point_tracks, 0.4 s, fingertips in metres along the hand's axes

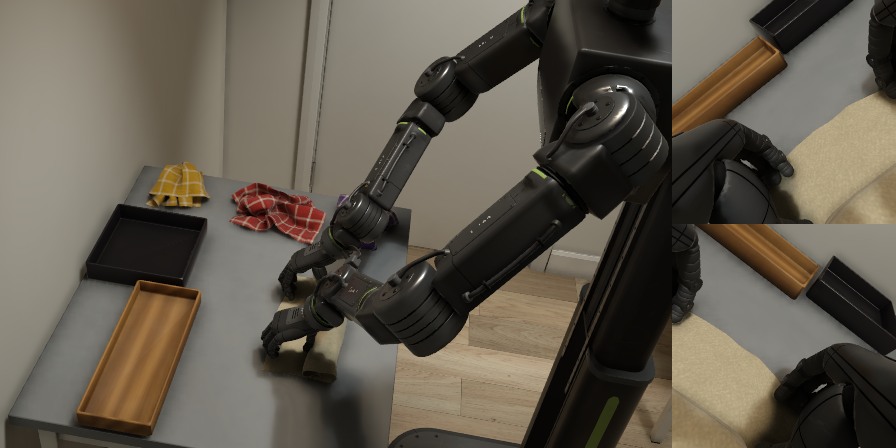R -58 134 1567, -5 85 53, -99 -12 9, 37, tips 13 15 104, 18 64 105, 3 66 105, -10 64 102, -23 66 92. L -77 212 1469, -3 70 71, 99 12 -8, 38, tips 13 -14 104, 18 -64 105, 3 -66 105, -11 -64 102, -23 -66 92. Base. Camera 1111, 11 -77 -63
0: (306.1, 240.9, 1.504)
1: (318.9, 296.5, 1.564)
2: (288.9, 292.6, 1.569)
3 thumb: (0.013, 0.015, 0.104)
4 index: (0.018, 0.064, 0.105)
5 middle: (0.003, 0.066, 0.105)
6 ring: (-0.010, 0.064, 0.102)
7 little: (-0.023, 0.066, 0.092)
10: (290.2, 300.0, 1.384)
11: (307.3, 345.7, 1.467)
12: (274.8, 341.3, 1.472)
13 thumb: (0.013, -0.014, 0.104)
14 index: (0.018, -0.064, 0.105)
15 middle: (0.003, -0.066, 0.105)
16 ring: (-0.011, -0.064, 0.102)
17 little: (-0.023, -0.066, 0.092)
base: (0.000, 0.000, 0.000)

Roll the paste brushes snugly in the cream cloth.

0: (308.6, 242.0, 1.504)
1: (323.6, 298.0, 1.565)
2: (287.7, 293.1, 1.570)
3 thumb: (0.012, 0.009, 0.104)
4 index: (0.018, 0.067, 0.105)
5 middle: (0.003, 0.073, 0.106)
6 ring: (-0.010, 0.068, 0.102)
7 little: (-0.023, 0.070, 0.092)
10: (292.7, 301.2, 1.385)
11: (312.0, 347.1, 1.467)
12: (274.2, 341.9, 1.473)
13 thumb: (0.013, -0.010, 0.104)
14 index: (0.018, -0.067, 0.105)
15 middle: (0.003, -0.073, 0.106)
16 ring: (-0.011, -0.068, 0.102)
17 little: (-0.023, -0.069, 0.091)
